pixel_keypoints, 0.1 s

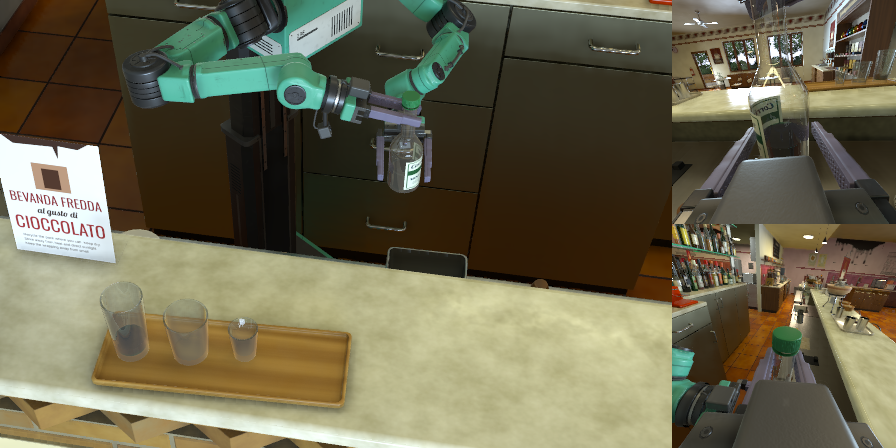R 146 -204 1781, 96 21 16, -4 72 -69, 26. L 133 -98 1874, -4 81 -58, -100 -4 2, 80. Camera 1328, 2 -70 -72

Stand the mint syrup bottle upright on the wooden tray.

R514314499576330494576341504 L567344510541410510592413510
